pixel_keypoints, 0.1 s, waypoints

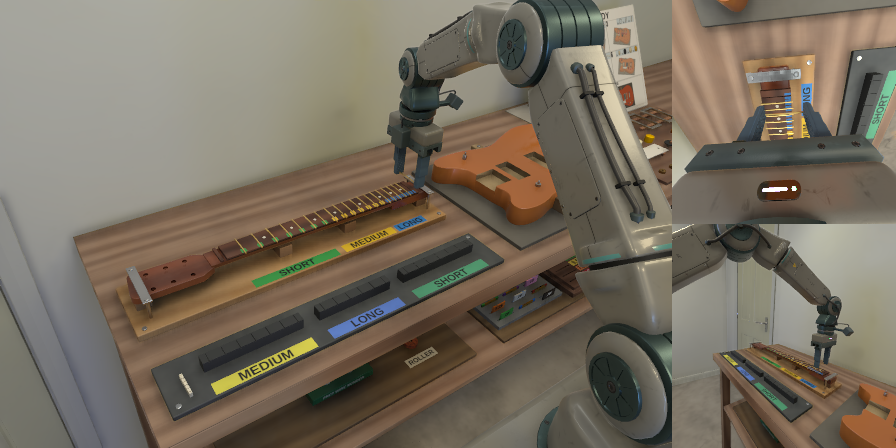R 149 -101 1096, -3 81 59, 54 51 -66, 54. Base. Camera 650, 3 -81 -59

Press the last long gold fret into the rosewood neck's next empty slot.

R580341514562411511582431517 B501500500
